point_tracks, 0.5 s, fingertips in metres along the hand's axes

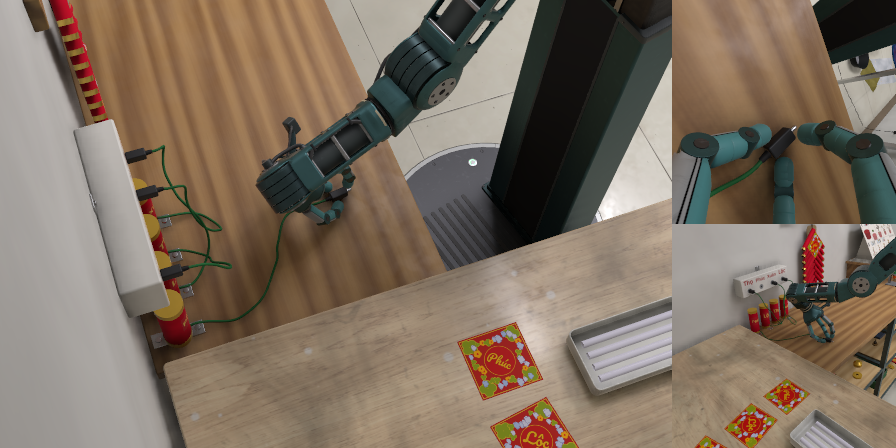R -1 -55 1683, 55 11 82, 74 38 -55, 29, tips 0 -22 152, 20 11 152, -20 12 152. Base. Camera 1479, 0 -47 -88
0: (292.7, 179.7, 1.584)
1: (324.0, 185.2, 1.697)
2: (345.6, 195.7, 1.670)
3 thumb: (0.000, -0.022, 0.152)
4 index: (0.020, 0.011, 0.152)
5 middle: (-0.020, 0.012, 0.152)
base: (0.000, 0.000, 0.000)

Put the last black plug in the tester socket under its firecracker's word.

0: (292.8, 181.7, 1.590)
1: (325.9, 187.9, 1.700)
2: (343.6, 196.5, 1.678)
3 thumb: (0.000, -0.018, 0.153)
4 index: (0.016, 0.009, 0.152)
5 middle: (-0.017, 0.009, 0.153)
